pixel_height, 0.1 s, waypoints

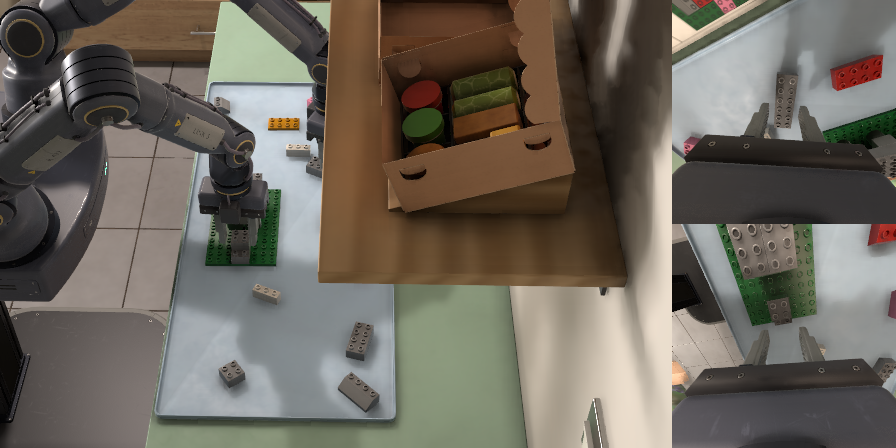R -178 1367 1274, 0 100 0, 99 0 -12, 42. L -14 1392 1508, 0 100 0, -48 0 -88, 42. Base. Camera 1449, 0 72 69, 100 1 0

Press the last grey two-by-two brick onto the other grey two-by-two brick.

R234269083500532500500 L331154058501501501500 B500500500
